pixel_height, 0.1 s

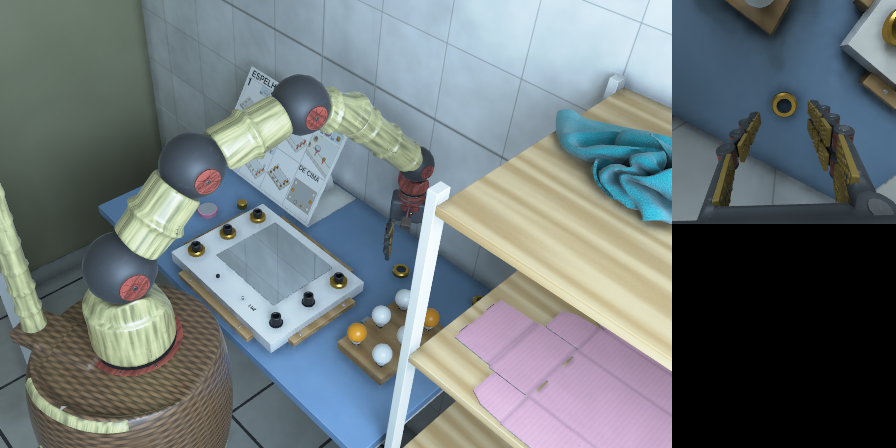R 229 1232 1305, 1 100 1, -98 0 18, 64. Base. Camera 1307, 3 66 75, 100 -5 0

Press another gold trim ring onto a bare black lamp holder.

R402254061 B500500500
